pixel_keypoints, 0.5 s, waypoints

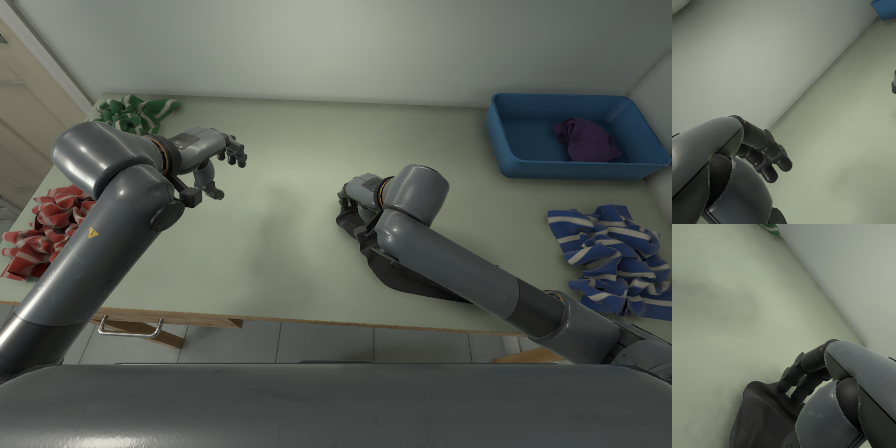R 48 -16 640, 1 49 87, -51 -75 43, 60, tips 17 8 124, 27 85 125, 6 85 125, -16 85 121. L -198 -87 554, 6 36 93, -34 88 -32, 54, tips 17 -11 123, 27 -82 125, 6 -82 124, -16 -82 121. Base. Head 0 60. Camera 1369, 0 -50 -87

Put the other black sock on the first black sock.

R525439514530509514512472509t501502500i500497500m500497500r500498500 L359365501383451502399404499t500500500i500500500m500502500r500500500 B500500500 E500500
